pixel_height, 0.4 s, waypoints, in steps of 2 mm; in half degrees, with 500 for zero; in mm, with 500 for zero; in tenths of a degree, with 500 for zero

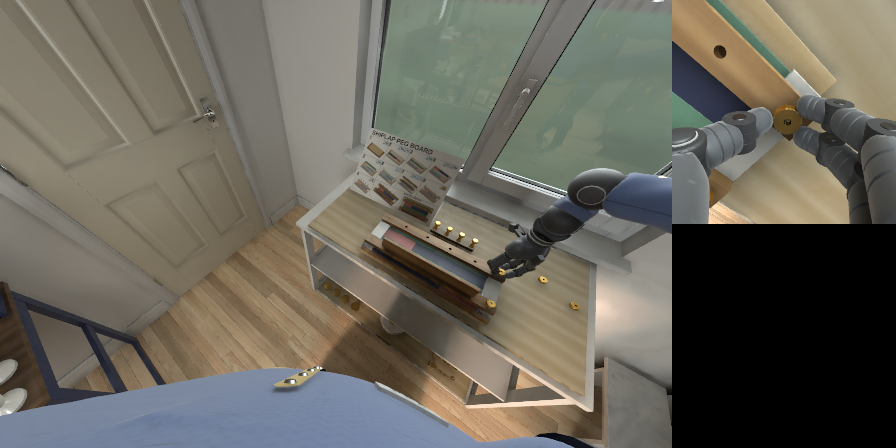R 558 684 370, 0 100 1, 100 0 7, 19, tips 0 -21 176, 15 20 178, -15 20 178. Base. Camera 1514, 0 76 65, 100 1 0

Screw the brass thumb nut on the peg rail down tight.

R501270415500475500482t500504499i500496500m500496499
